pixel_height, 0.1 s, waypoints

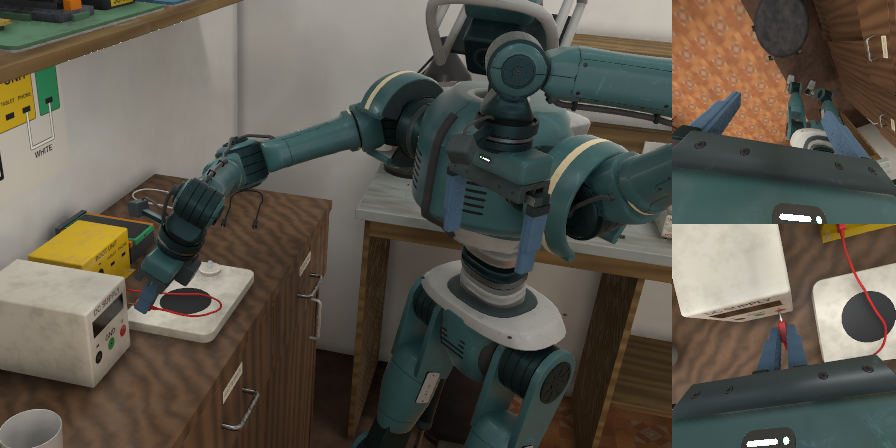R -269 607 958, -44 89 10, 21 0 98, 10. L 199 363 744, 0 100 0, -55 0 84, 110. Base. Camera 713, 2 43 90, 100 -6 0

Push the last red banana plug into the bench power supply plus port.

R143328055500500500490 L486239350 B500500500
